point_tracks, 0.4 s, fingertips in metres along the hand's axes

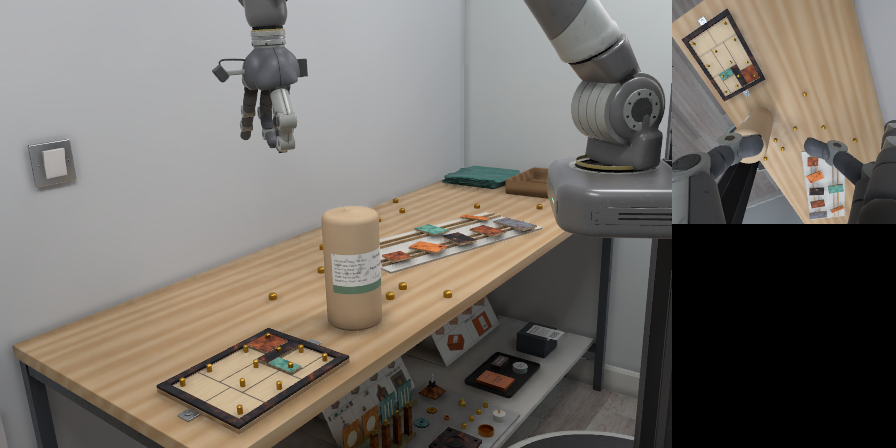R -105 -139 1150, 6 96 29, -35 -25 90, 49, tips 0 -37 159, 30 125 157, 0 35 161, -30 122 159. Base. Camera 510, -5 -96 -28
0: (270.9, 78.4, 1.116)
1: (281.8, 148.9, 1.119)
2: (271.8, 143.6, 1.181)
3 thumb: (0.000, -0.037, 0.159)
4 index: (0.030, 0.125, 0.157)
5 middle: (0.000, 0.035, 0.161)
6 ring: (-0.030, 0.122, 0.159)
base: (0.000, 0.000, 0.000)

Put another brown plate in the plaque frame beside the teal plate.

0: (312.8, 73.4, 1.199)
1: (330.9, 137.7, 1.214)
2: (303.4, 135.9, 1.254)
4 index: (0.030, 0.125, 0.158)
6 ring: (-0.030, 0.126, 0.156)
